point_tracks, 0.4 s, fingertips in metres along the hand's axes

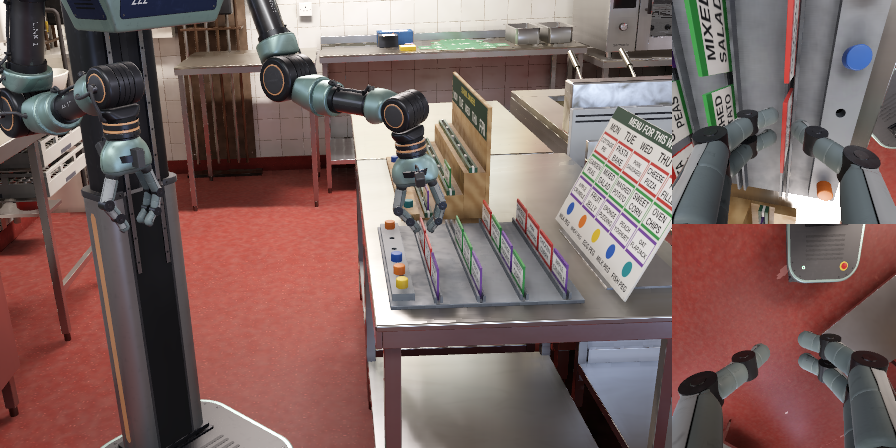R -351 -8 1286, 4 94 35, 65 -29 70, 26, tips 0 -22 146, 12 21 147, -12 21 147. L 176 0 1487, 19 92 34, -98 18 6, 12, tips 0 15 145, 12 -13 147, -12 -14 147. Base. Camera 594, -4 -94 -35
0: (123.8, 151.7, 1.244)
1: (122.2, 222.3, 1.270)
2: (144.4, 214.8, 1.302)
3 thumb: (0.000, -0.022, 0.146)
4 index: (0.012, 0.021, 0.147)
5 middle: (-0.012, 0.021, 0.147)
10: (413.1, 166.7, 1.445)
11: (414.4, 224.4, 1.488)
12: (430.0, 221.6, 1.486)
13 thumb: (0.000, 0.015, 0.145)
14 index: (0.012, -0.013, 0.147)
15 middle: (-0.012, -0.014, 0.147)
base: (0.000, 0.000, 0.000)

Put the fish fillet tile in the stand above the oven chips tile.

0: (123.8, 151.7, 1.244)
1: (122.2, 222.3, 1.270)
2: (144.3, 214.8, 1.302)
3 thumb: (0.000, -0.023, 0.146)
4 index: (0.012, 0.021, 0.146)
5 middle: (-0.012, 0.021, 0.146)
10: (413.0, 168.8, 1.447)
11: (417.3, 225.9, 1.489)
12: (427.1, 224.2, 1.488)
13 thumb: (0.000, 0.007, 0.145)
14 index: (0.012, -0.004, 0.147)
15 middle: (-0.012, -0.006, 0.147)
